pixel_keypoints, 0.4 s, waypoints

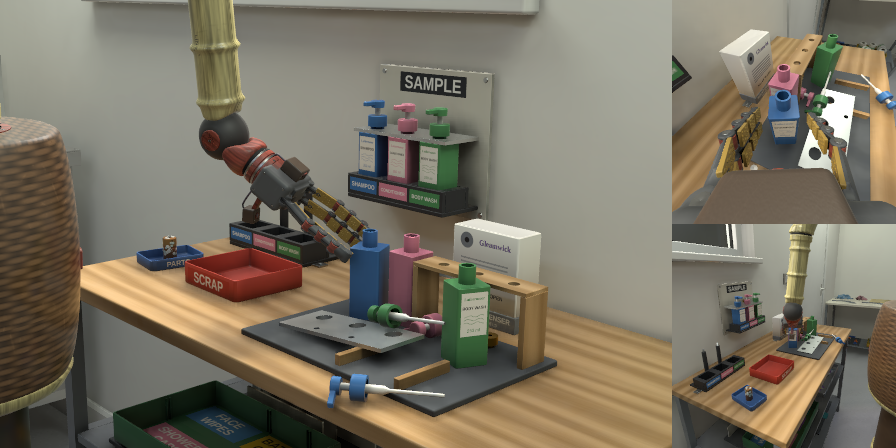R 24 32 1542, 75 64 -18, -39 21 -89, 74. Base. Camera 517, 1 -97 -23

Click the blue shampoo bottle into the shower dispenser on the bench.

R471474497536537493517556501 B500501500
